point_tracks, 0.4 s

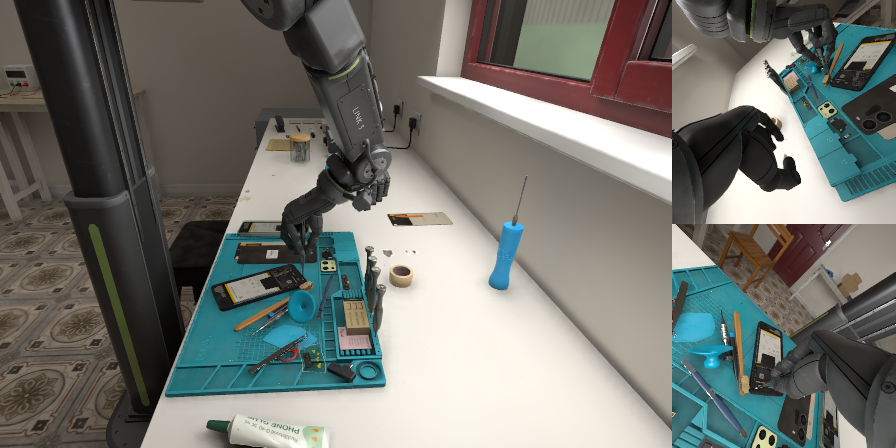R -61 44 674, -6 86 51, -100 -2 -8, 1, tips 13 30 105, 19 40 105, 5 47 106, -8 35 52, -18 33 47. L 58 -36 815, -8 89 45, -19 -45 87, 14, tips 14 -21 91, 14 -59 92, 5 -37 63, -8 -33 55, -18 -33 50. Base. Camera 1180, 2 -89 -45
0: (301.5, 186.8, 0.613)
1: (306.7, 247.9, 0.675)
2: (294.9, 247.7, 0.673)
3: (0.013, 0.030, 0.105)
4: (0.019, 0.040, 0.105)
5: (0.005, 0.047, 0.106)
6: (-0.008, 0.035, 0.052)
7: (-0.018, 0.033, 0.047)
10: (368.4, 151.9, 0.761)
11: (359.9, 202.9, 0.830)
12: (363.9, 209.5, 0.800)
13: (0.014, -0.021, 0.091)
14: (0.014, -0.059, 0.092)
15: (0.005, -0.037, 0.063)
16: (-0.008, -0.033, 0.055)
17: (-0.018, -0.033, 0.050)
base: (0.000, 0.000, 0.000)

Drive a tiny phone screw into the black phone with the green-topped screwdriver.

0: (301.5, 188.8, 0.615)
1: (306.4, 249.6, 0.676)
2: (295.2, 249.4, 0.675)
3: (0.012, 0.034, 0.104)
4: (0.019, 0.039, 0.105)
5: (0.006, 0.044, 0.105)
10: (368.5, 151.9, 0.761)
11: (360.0, 202.9, 0.830)
12: (363.9, 209.5, 0.800)
13: (0.014, -0.020, 0.091)
14: (0.014, -0.058, 0.092)
17: (-0.018, -0.032, 0.050)
